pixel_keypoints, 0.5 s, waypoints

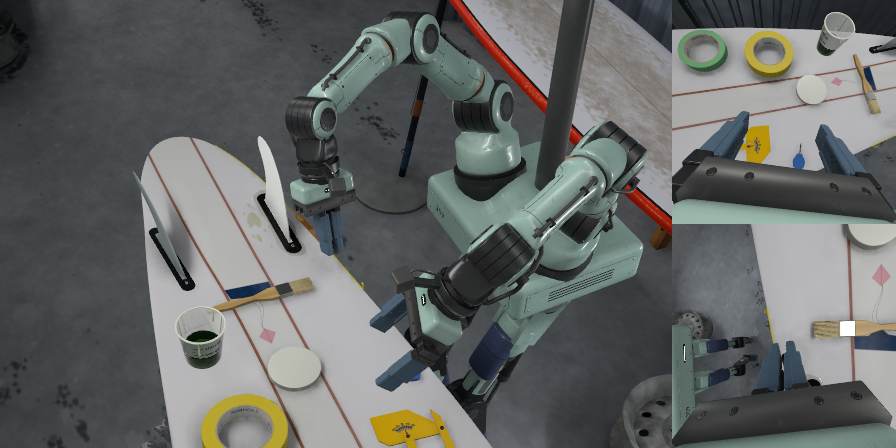R -8 35 1458, 14 91 39, -86 31 -41, 9. L 68 175 1190, -61 61 51, -5 -67 74, 93. Camera 2061, 5 -74 -67

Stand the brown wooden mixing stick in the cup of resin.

R473386472476498427463497431 L607615500
